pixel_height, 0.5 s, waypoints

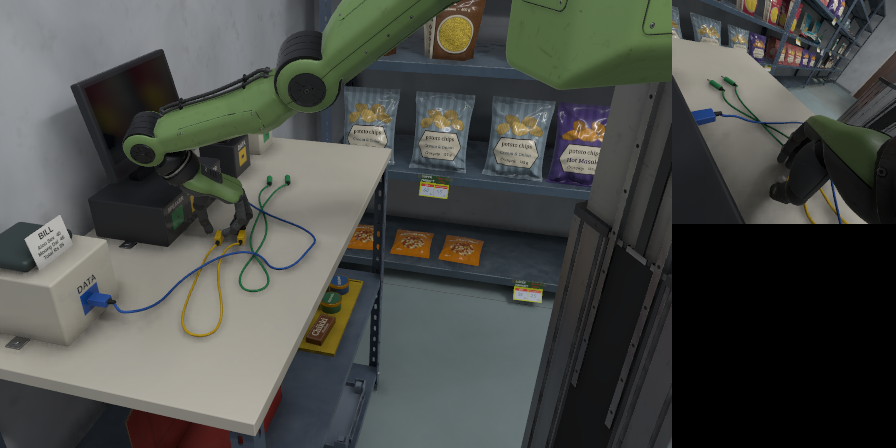R -208 517 917, -5 99 13, 98 2 22, 30, tips 14 20 125, 21 65 125, 4 64 125, -12 48 116. Base. Camera 539, 0 49 87, 100 0 0

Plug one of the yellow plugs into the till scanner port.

R214221029501501505501t500500500i501500500m500501501r500499499 B500500500
